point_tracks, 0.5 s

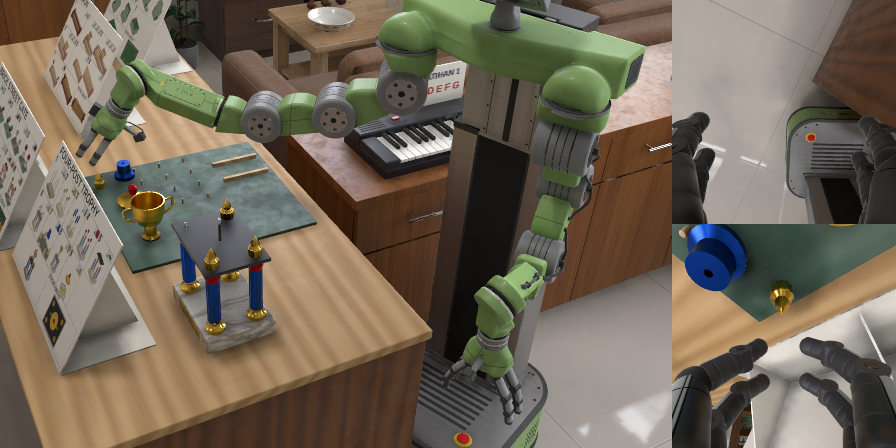R -607 -176 2088, -58 63 52, -12 57 -81, 27, tips 18 -22 146, 18 22 147, -18 22 147, -18 -22 147. L 294 347 1711, -4 82 58, -78 -39 49, 126, tips 18 74 147, 18 -74 147, -18 -74 147, -18 74 147. Base. Camera 1956, 4 -82 -58
0: (110.5, 118.2, 2.025)
1: (92.7, 147.1, 2.108)
2: (85.9, 156.7, 2.069)
3: (0.018, -0.022, 0.146)
4: (0.018, 0.022, 0.147)
5: (-0.018, 0.022, 0.147)
6: (-0.018, -0.022, 0.147)
10: (488.6, 351.2, 1.642)
11: (449.5, 377.1, 1.747)
12: (511.8, 412.3, 1.675)
13: (0.018, 0.074, 0.147)
14: (0.018, -0.074, 0.147)
15: (-0.018, -0.074, 0.147)
16: (-0.018, 0.074, 0.147)
base: (0.000, 0.000, 0.000)

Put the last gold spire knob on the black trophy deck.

0: (111.9, 127.4, 2.040)
1: (94.1, 156.0, 2.122)
2: (87.5, 165.3, 2.084)
3: (0.018, -0.021, 0.146)
4: (0.018, 0.020, 0.147)
5: (-0.018, 0.020, 0.147)
6: (-0.018, -0.020, 0.147)
10: (488.8, 351.5, 1.642)
11: (449.6, 377.3, 1.748)
12: (511.9, 412.6, 1.676)
